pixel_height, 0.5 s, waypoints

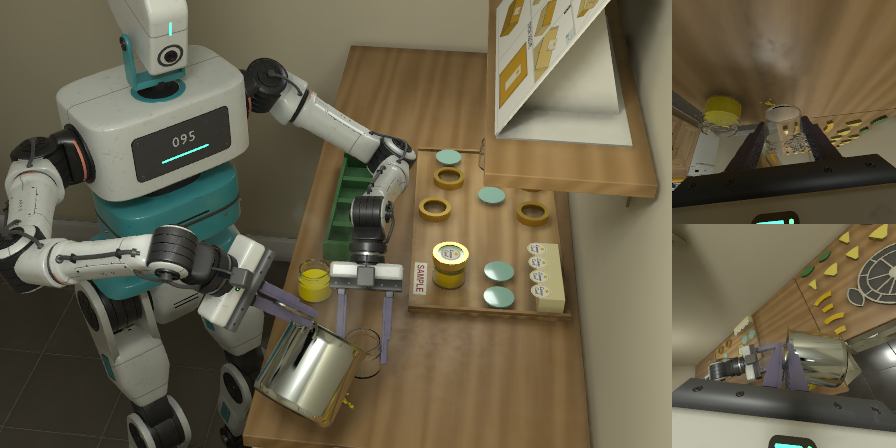R -57 990 1045, 67 70 24, -46 66 -60, 6. L 35 1210 1171, -6 71 -70, 100 0 -8, 65. Base. Camera 1290, -1 61 79, 100 1 0

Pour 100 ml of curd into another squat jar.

R303313303500500499494 L347368081499500499492 B500500500
